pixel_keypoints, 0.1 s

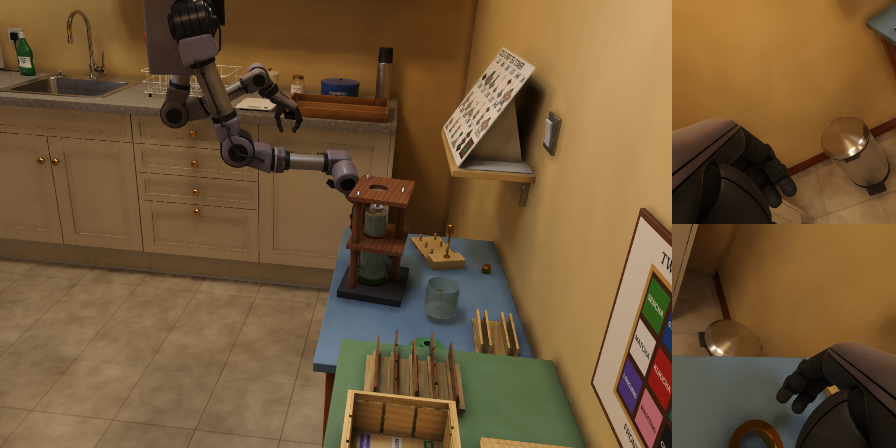R 91 15 1802, -5 91 40, 78 -22 59, 69, tips 15 5 124, 24 89 125, 5 89 125, -11 40 66, -27 38 59. L -178 -353 2121, -3 89 45, -99 5 -17, 31, tips 15 -24 125, 23 -70 125, 5 -69 125, -11 -40 66, -27 -37 59. Base. Camera 792, 5 -91 -40

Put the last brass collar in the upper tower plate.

R529465507518521508536513505t500500500i500500500m500499500r500500499l500500499 L451309500442357500459356500t500500500i500501500r500499500l500500499 B500500500
